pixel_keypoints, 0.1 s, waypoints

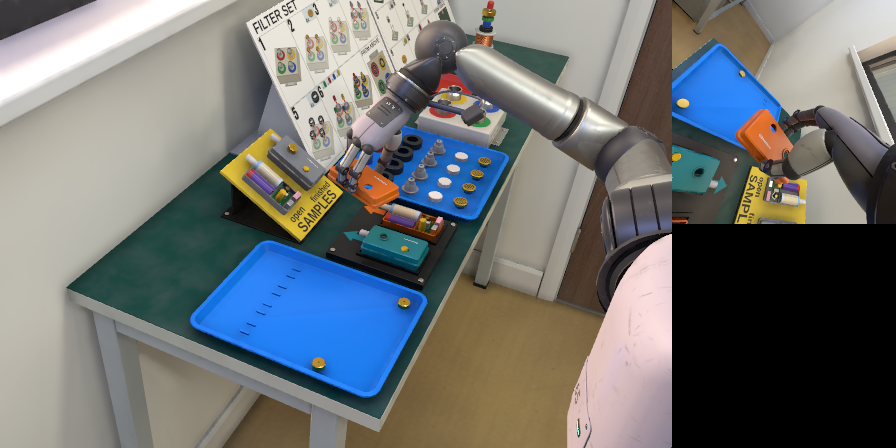R 41 -67 974, -21 69 69, -72 37 -59, 46, tips 13 11 105, 20 69 105, 6 69 105, -8 36 47. Base. Camera 697, 6 -80 -60

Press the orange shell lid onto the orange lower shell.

R596321587577408574561430578t501509499i500496499m500496499r500499501 B500501500
